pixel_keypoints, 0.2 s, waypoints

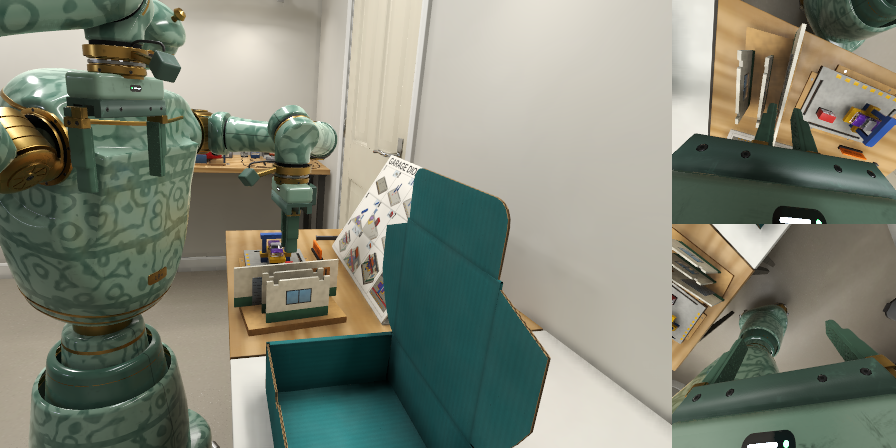R -270 -64 548, -7 95 29, -28 26 -92, 110. L -89 37 812, -7 95 29, -37 -30 88, 21. Base. Camera 410, 6 -96 -29

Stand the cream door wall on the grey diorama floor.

R283277500 L454458510 B500500500
